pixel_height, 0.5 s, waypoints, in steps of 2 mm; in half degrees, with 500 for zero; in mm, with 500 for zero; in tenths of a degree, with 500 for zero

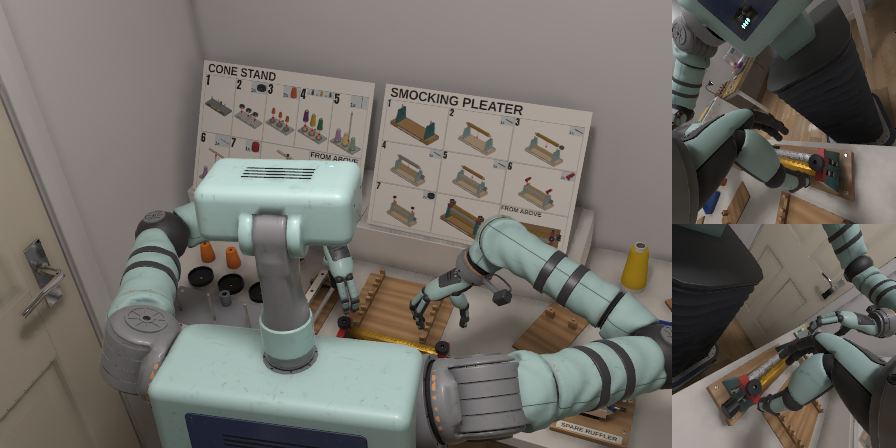R 93 1019 973, 0 100 0, -99 0 13, 58, tips 12 4 105, 20 75 106, 5 75 105. L -80 1018 1052, 0 100 0, -38 0 93, 58, tips 13 -4 104, 20 -75 105, 6 -75 105. Base. Camera 1998, -6 63 78, 100 9 0

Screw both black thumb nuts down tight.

R441313498500499500501t500500500i500500500m500500500 L340287499500500500501t500500500i500500500m500500500 B500500500
